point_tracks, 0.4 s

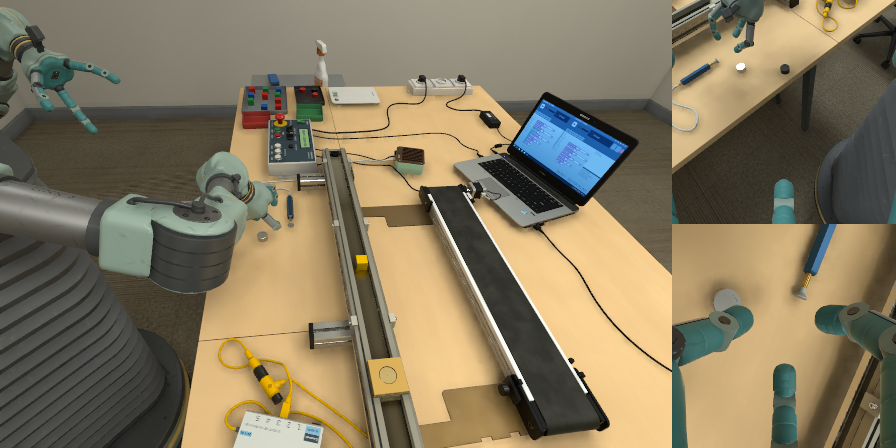R -171 -25 905, 19 27 94, 97 -20 -14, 48, tips 0 -32 147, 28 16 147, -27 16 147. L -543 -258 776, 73 69 1, -28 31 -91, 142, tips 0 82 147, 71 -41 147, -71 -41 147. Camera 1448, 4 -73 -69
0: (247.4, 196.9, 0.792)
1: (254.6, 215.8, 0.910)
2: (280.0, 210.4, 0.901)
3: (0.000, -0.032, 0.147)
4: (0.028, 0.016, 0.147)
5: (-0.027, 0.016, 0.147)
10: (43.8, 65.4, 0.775)
11: (46.9, 104.2, 0.703)
12: (115.8, 103.4, 0.850)
13: (0.000, 0.082, 0.147)
14: (0.071, -0.041, 0.147)
15: (-0.071, -0.041, 0.147)

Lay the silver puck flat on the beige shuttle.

0: (232.6, 209.0, 0.795)
1: (240.8, 226.5, 0.913)
2: (266.1, 220.8, 0.905)
5: (-0.027, 0.016, 0.146)
10: (44.0, 65.4, 0.775)
11: (47.1, 104.2, 0.703)
12: (116.0, 103.3, 0.850)
